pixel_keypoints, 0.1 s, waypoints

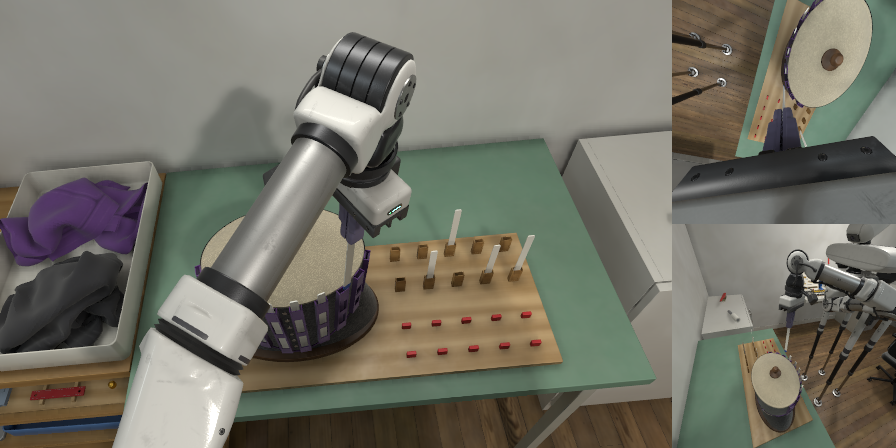R 19 8 598, -3 56 83, -61 -67 43, 1. Base. Camera 868, -6 -60 -79

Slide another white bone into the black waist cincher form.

R519410510517515510509502507 B500500500
